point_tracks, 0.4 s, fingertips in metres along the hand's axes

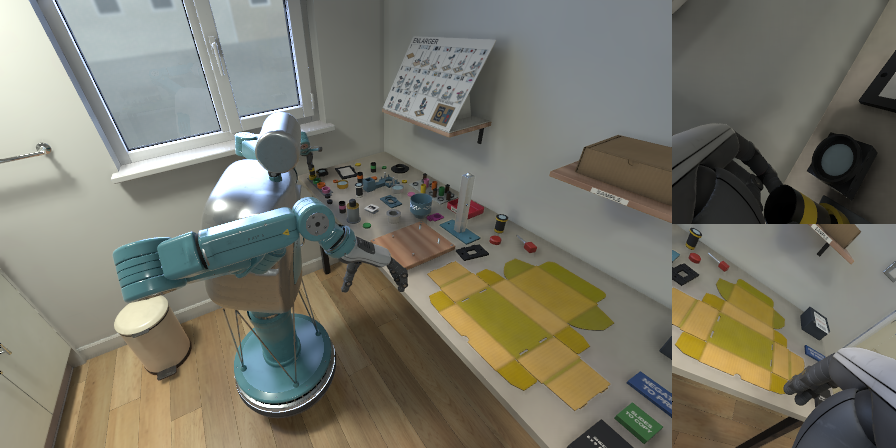R 79 132 678, 9 82 57, 100 -9 -2, 96, tips 15 -12 123, 21 106 124, 4 106 125. L -136 -305 1726, 9 82 57, 3 57 -82, 16, tips 17 -25 106, 17 -67 108, 7 -45 62. Base. Camera 1541, -9 -82 -57
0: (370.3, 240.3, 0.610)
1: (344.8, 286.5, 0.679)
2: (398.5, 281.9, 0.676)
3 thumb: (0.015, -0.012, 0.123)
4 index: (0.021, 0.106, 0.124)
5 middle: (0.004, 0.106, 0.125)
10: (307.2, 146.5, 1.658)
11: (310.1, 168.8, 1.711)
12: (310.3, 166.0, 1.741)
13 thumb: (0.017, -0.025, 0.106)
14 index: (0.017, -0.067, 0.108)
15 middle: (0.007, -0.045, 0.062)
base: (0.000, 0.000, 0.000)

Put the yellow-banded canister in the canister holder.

0: (370.2, 240.3, 0.610)
1: (344.8, 286.4, 0.679)
2: (398.5, 281.9, 0.676)
10: (307.6, 150.1, 1.669)
11: (310.6, 171.5, 1.729)
12: (310.7, 169.9, 1.745)
13 thumb: (0.017, -0.030, 0.105)
14 index: (0.018, -0.061, 0.106)
